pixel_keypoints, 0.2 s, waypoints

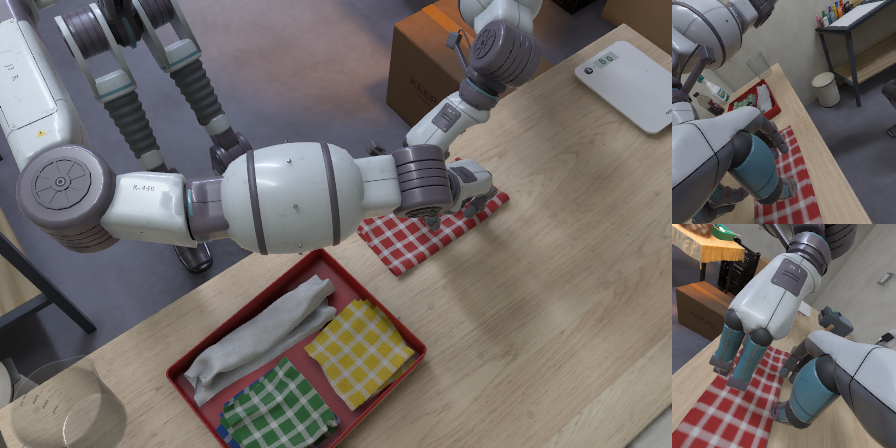R 197 -19 1009, 1 49 87, 84 -48 26, 44, tips 21 26 153, 30 90 154, 6 90 155. L 158 -96 1056, 0 51 86, 76 -56 34, 44, tips 21 -26 153, 30 -90 154, 6 -90 154. Base. Camera 1790, 0 -50 -87

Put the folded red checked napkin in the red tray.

R628424514603494513628470512t500500500i500500500m500500500 L590367505593417503570442506t500500500 B500500500
